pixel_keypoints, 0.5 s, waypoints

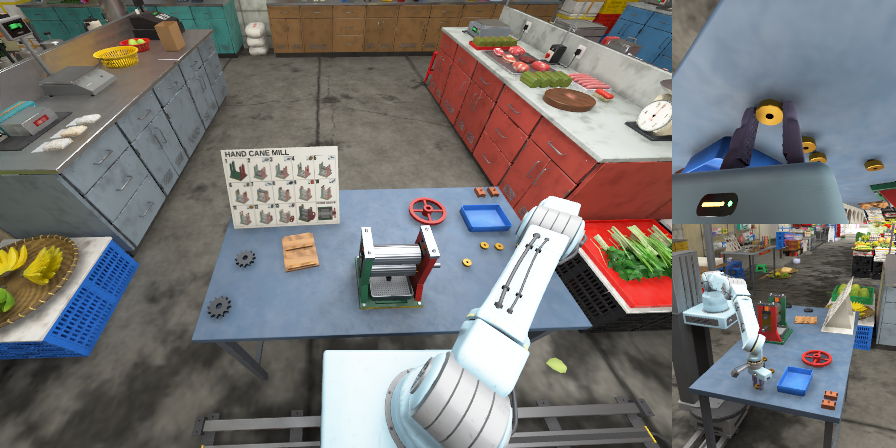R 679 92 927, 1 65 76, -40 70 -60, 29. Base. Head 0 49. Camera 779, 0 -65 -76

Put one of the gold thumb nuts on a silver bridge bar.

R709493463688520464689532470 B500500500
